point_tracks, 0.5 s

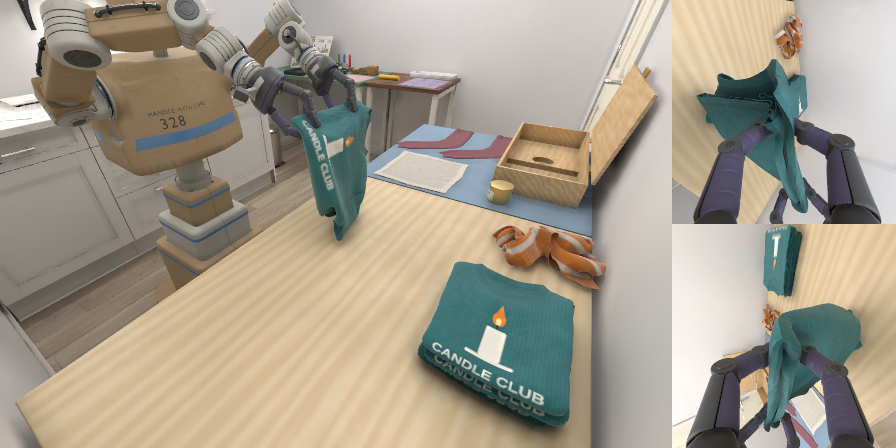R -49 -194 625, 77 64 5, -51 56 66, 3, tips 0 -12 144, 0 7 143. L 36 -265 726, 58 80 -18, 37 -45 -81, 3, tips 0 10 143, 0 -10 144. Base. Camera 468, -1 -82 -57
0: (264.2, 87.8, 0.619)
1: (313.3, 122.5, 0.617)
2: (308.2, 131.2, 0.632)
3: (0.000, -0.012, 0.144)
4: (0.000, 0.007, 0.143)
10: (321.3, 73.5, 0.747)
11: (352.3, 106.3, 0.717)
12: (348.4, 113.5, 0.735)
13: (0.000, 0.010, 0.143)
14: (0.000, -0.010, 0.144)
base: (0.000, 0.000, 0.000)

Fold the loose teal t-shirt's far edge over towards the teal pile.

0: (259.9, 86.6, 0.623)
1: (308.1, 122.2, 0.624)
2: (303.6, 129.6, 0.637)
3: (0.000, 0.010, 0.132)
4: (0.000, -0.022, 0.125)
10: (318.1, 72.1, 0.752)
11: (347.9, 106.0, 0.725)
12: (344.3, 112.2, 0.741)
13: (0.000, -0.010, 0.132)
14: (0.000, 0.021, 0.125)
